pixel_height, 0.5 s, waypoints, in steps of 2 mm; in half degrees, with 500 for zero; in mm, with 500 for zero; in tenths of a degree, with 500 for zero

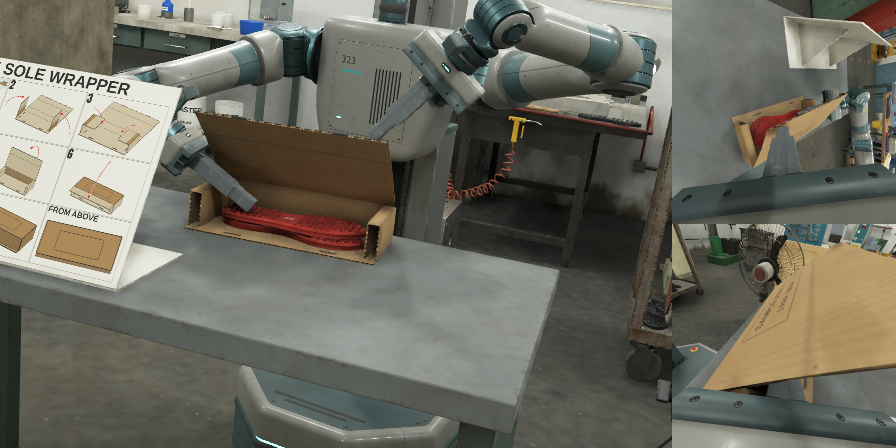R -107 409 1506, 83 54 -13, -14 -1 -99, 0. L 95 242 1403, -61 76 21, -73 -64 24, 0. Base. Camera 1278, 3 27 96, 99 -12 0

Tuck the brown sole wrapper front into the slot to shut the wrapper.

R233190443501500503501 L376132517499494499501 B500500500
